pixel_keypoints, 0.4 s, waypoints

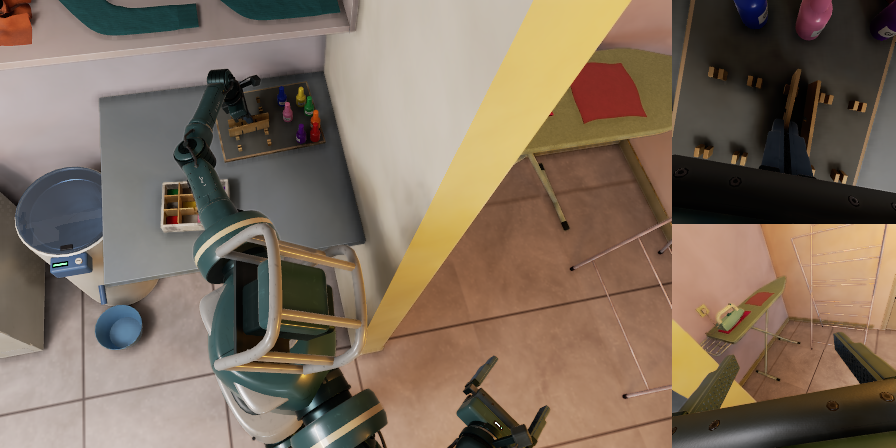R 325 295 934, 63 -46 62, 70 68 -21, 110. L -281 -341 1670, 23 33 92, 27 88 -39, 3. Base. Camera 1433, 6 -42 -91

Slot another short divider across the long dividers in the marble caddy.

R648813500 L393304469410338473409333471 B500500500
